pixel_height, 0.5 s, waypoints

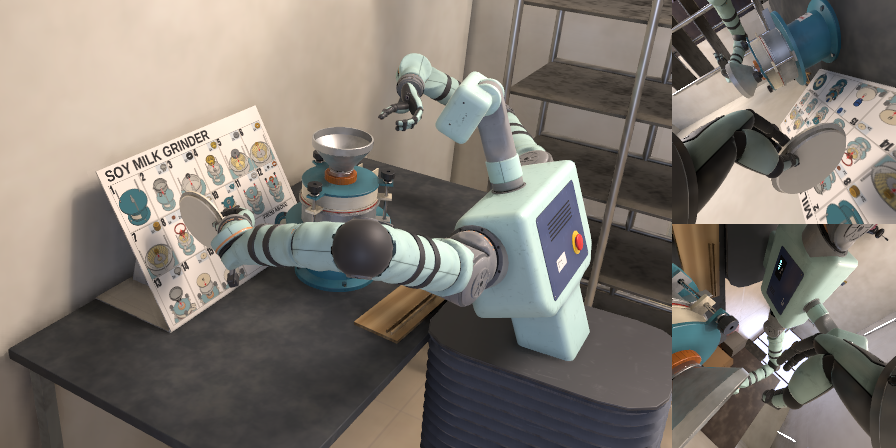R 153 606 1677, -72 20 -66, 69 10 -72, 38, tips 13 14 105, 20 65 106, 5 65 105. L -192 731 1392, -69 31 66, -66 12 -74, 4, tips 13 -29 104, 17 -47 105, 1 -46 105. Base. Camera 978, 2 46 89, 100 -5 0

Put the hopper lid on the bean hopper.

R360127390530528475500t500500500i500500500m500500500 L246214261514553468496t502467482i500523487m503512493 B500500500
